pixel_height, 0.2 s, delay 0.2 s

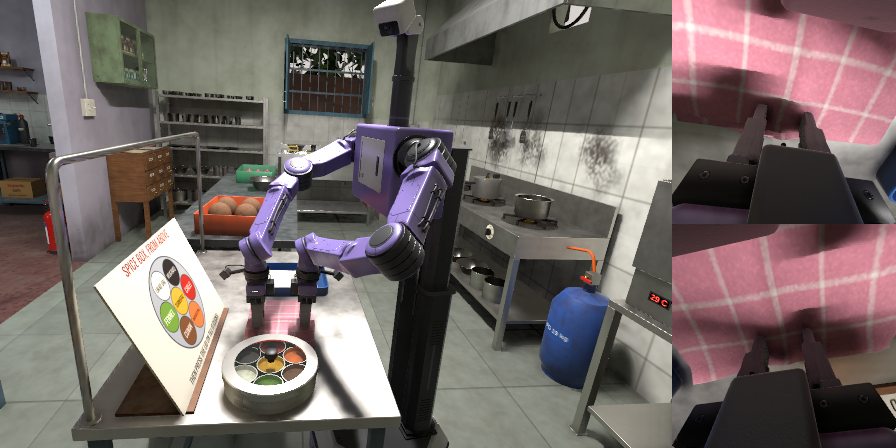R -187 559 916, 3 100 0, 10 0 -99, 40. L -58 558 930, -4 100 0, -10 0 100, 40. Base. Camera 573, 2 28 96, 100 -6 0

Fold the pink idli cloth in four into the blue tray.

R257318012500500500495 L303318011500500500496 B500500500
